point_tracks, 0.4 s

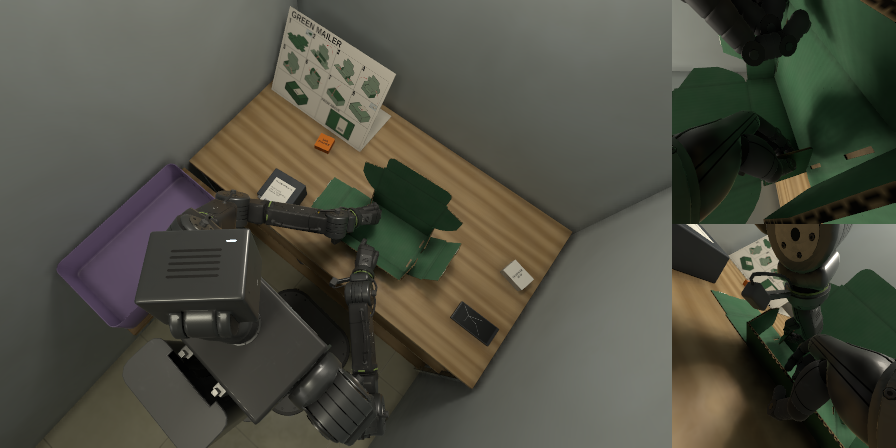R 83 93 1198, 6 1 100, 21 -98 0, 12, tips 14 22 90, 14 57 90, 5 37 61, -8 34 55, -18 33 49. L 111 -46 1238, 11 -43 90, -98 -19 3, 0, tips 12 -31 104, 19 -42 104, 4 -42 104, -9 -36 47, -18 -35 43. Base. Camera 1223, 1 -32 -95
0: (361.6, 255.3, 1.078)
1: (360.2, 257.6, 1.198)
2: (362.4, 247.6, 1.198)
3: (0.014, 0.022, 0.090)
4: (0.014, 0.057, 0.090)
5: (0.005, 0.037, 0.061)
6: (-0.008, 0.034, 0.055)
7: (-0.018, 0.033, 0.049)
10: (368.0, 224.8, 1.131)
11: (366.1, 208.3, 1.239)
12: (372.1, 209.4, 1.238)
13: (0.012, -0.031, 0.104)
14: (0.019, -0.042, 0.104)
15: (0.004, -0.042, 0.104)
16: (-0.009, -0.036, 0.047)
17: (-0.018, -0.035, 0.043)
base: (0.000, 0.000, 0.000)

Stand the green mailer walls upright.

0: (363.3, 254.3, 1.083)
1: (361.9, 256.0, 1.203)
2: (363.7, 247.7, 1.203)
3: (0.014, 0.025, 0.090)
4: (0.015, 0.051, 0.091)
5: (0.005, 0.037, 0.063)
6: (-0.009, 0.034, 0.056)
7: (-0.018, 0.033, 0.050)
10: (367.7, 224.9, 1.133)
11: (365.8, 208.5, 1.241)
12: (371.8, 209.6, 1.240)
13: (0.016, -0.043, 0.100)
14: (0.019, -0.041, 0.103)
15: (0.004, -0.037, 0.101)
16: (-0.009, -0.035, 0.047)
17: (-0.018, -0.034, 0.044)
